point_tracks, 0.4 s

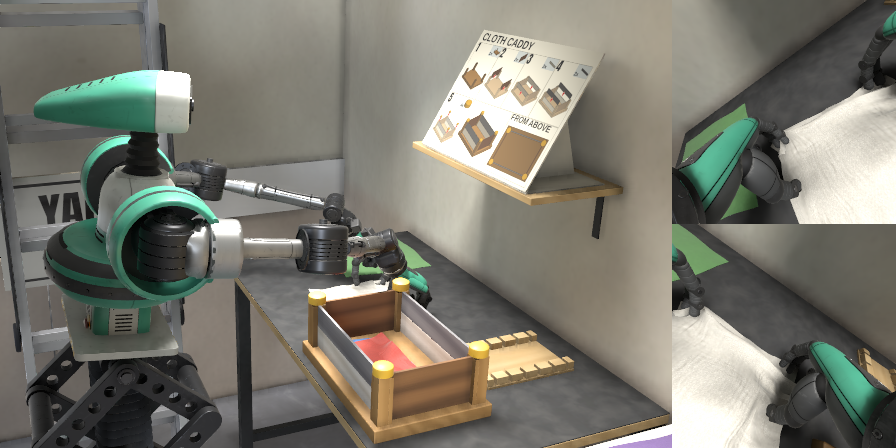R 164 208 1932, -14 90 41, 92 -4 40, 57, tips 15 10 124, 24 83 125, 6 80 125, -10 40 66, -21 39 59. L 89 147 2094, -4 98 21, -92 4 -38, 57, tips 15 -11 124, 24 -81 126, 6 -84 126, -10 -41 66, -22 -39 59. Base. Camera 1660, 2 -94 -34
0: (411.6, 265.0, 1.883)
1: (388.8, 310.2, 1.916)
2: (416.8, 307.4, 1.947)
3: (0.015, 0.010, 0.124)
4: (0.024, 0.083, 0.125)
5: (0.006, 0.080, 0.125)
6: (-0.010, 0.040, 0.066)
7: (-0.021, 0.039, 0.059)
10: (371.3, 234.5, 2.069)
11: (355.4, 280.1, 2.080)
12: (382.1, 278.1, 2.109)
13: (0.015, -0.011, 0.124)
14: (0.024, -0.081, 0.126)
15: (0.006, -0.084, 0.126)
16: (-0.010, -0.041, 0.066)
17: (-0.022, -0.039, 0.059)
base: (0.000, 0.000, 0.000)

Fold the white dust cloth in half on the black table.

0: (416.6, 266.1, 1.888)
1: (392.7, 311.1, 1.920)
2: (422.2, 308.4, 1.953)
4: (0.024, 0.084, 0.125)
5: (0.006, 0.090, 0.127)
7: (-0.021, 0.039, 0.060)
10: (375.9, 235.3, 2.077)
11: (358.6, 280.6, 2.086)
12: (387.2, 278.7, 2.118)
13: (0.015, -0.010, 0.125)
14: (0.024, -0.083, 0.126)
15: (0.007, -0.093, 0.127)
16: (-0.010, -0.041, 0.065)
17: (-0.021, -0.039, 0.059)
